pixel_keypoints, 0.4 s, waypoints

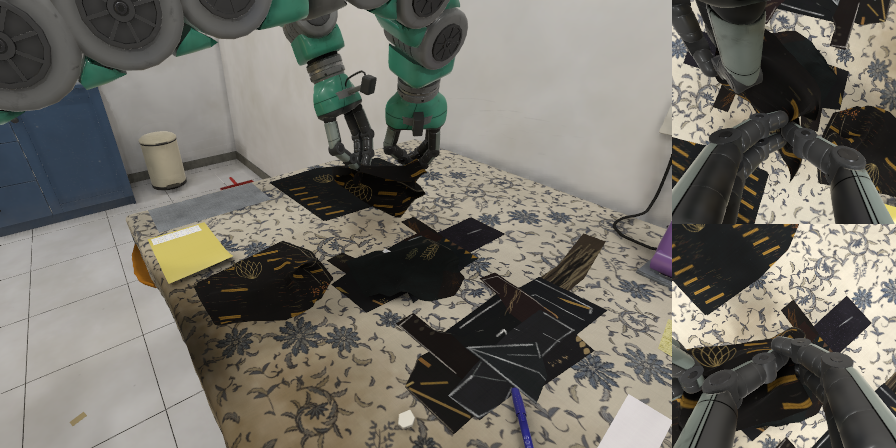R 134 -112 661, 10 56 82, 99 -2 -10, 0, tips 0 -4 144, 12 -3 144, -12 5 148. L 39 -110 655, 34 89 31, -64 46 -61, 0, tips 0 6 145, 12 -4 147, -12 -4 147. Camera 1180, -1 -86 -52

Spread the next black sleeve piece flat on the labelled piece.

R579323500t500520488i500488493m500478488 Lt500476485i500521489m500521488
